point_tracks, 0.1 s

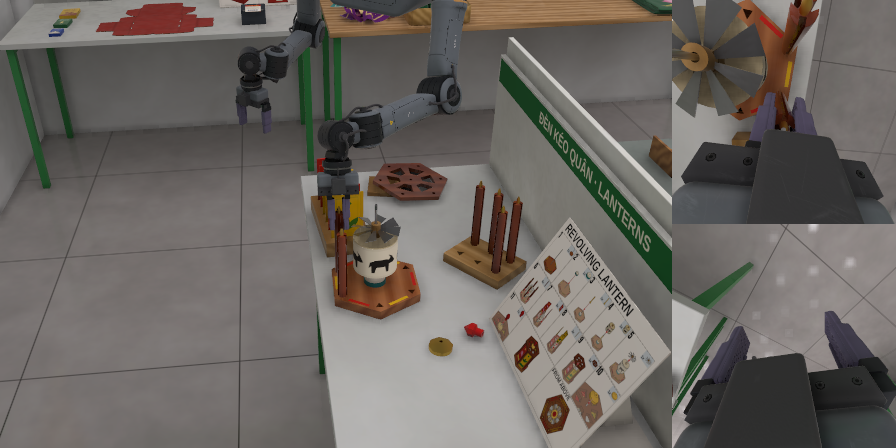R -256 -314 2268, 2 84 54, -78 -33 54, 94. L 8 0 1701, 3 98 21, -100 4 -4, 22. Base. Camera 1080, -2 -84 -54
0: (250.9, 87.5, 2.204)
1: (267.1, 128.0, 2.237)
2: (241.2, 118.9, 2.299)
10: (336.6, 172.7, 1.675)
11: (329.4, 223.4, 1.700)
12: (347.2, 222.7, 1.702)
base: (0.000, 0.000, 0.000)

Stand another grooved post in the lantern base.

10: (336.4, 172.6, 1.675)
11: (326.6, 223.4, 1.700)
12: (349.8, 222.4, 1.702)
